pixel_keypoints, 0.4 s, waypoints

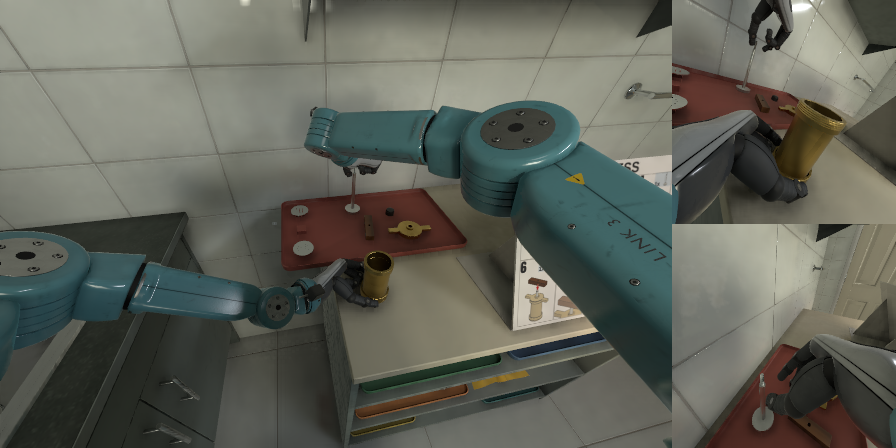R 57 -135 636, -13 27 96, 98 -14 17, 13, tips 16 25 124, 16 63 124, 6 44 74. L 78 137 526, 90 37 21, -8 65 -76, 37, tips 14 -10 124, 14 -77 125, 6 -45 62. Base. Head -10 40. Camera 456, 0 -77 -64

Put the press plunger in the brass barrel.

R530387529512425523527423525t499500501i499505501m500500501 L485565502535605513534580491t501467493i504532491m500500500
